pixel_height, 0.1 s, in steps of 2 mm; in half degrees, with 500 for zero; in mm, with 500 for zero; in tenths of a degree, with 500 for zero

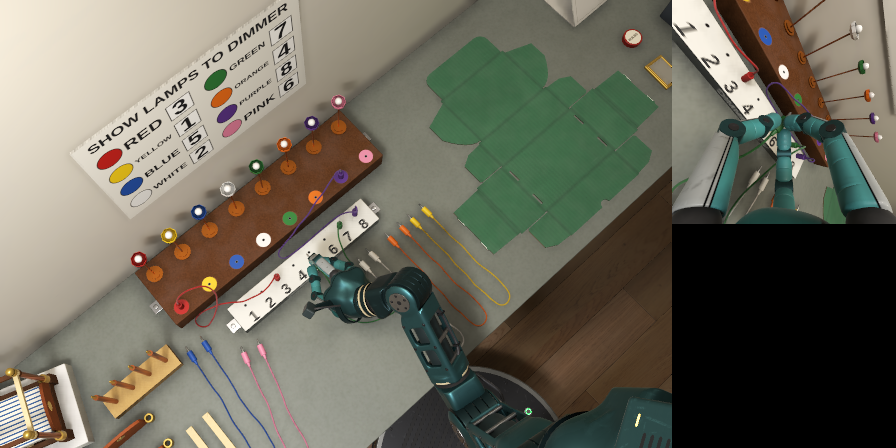R -43 1319 327, -55 57 61, 44 -42 79, 8, tips 0 -13 152, 8 4 150, -13 7 152. Base. Camera 2211, 0 96 30, 100 0 0

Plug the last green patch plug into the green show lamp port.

R320267423492503495492t500503499i501500500m504497498
